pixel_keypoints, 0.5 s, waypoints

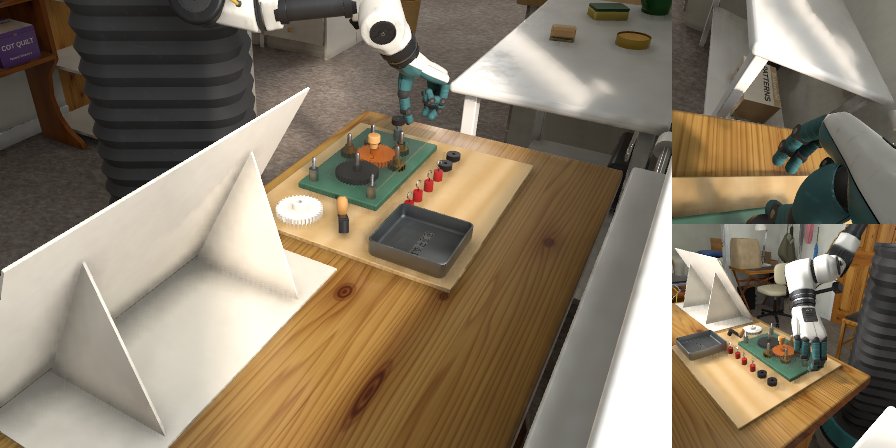R 157 -209 1189, -1 83 56, 87 -27 41, 32, tips 11 24 124, 24 70 125, 6 71 125, -10 40 66, -21 39 60. Base. Camera 550, 1 -83 -56

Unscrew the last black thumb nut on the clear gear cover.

R568246491551343490576334493t505498500i500501499m500500500l501500499 B500500500
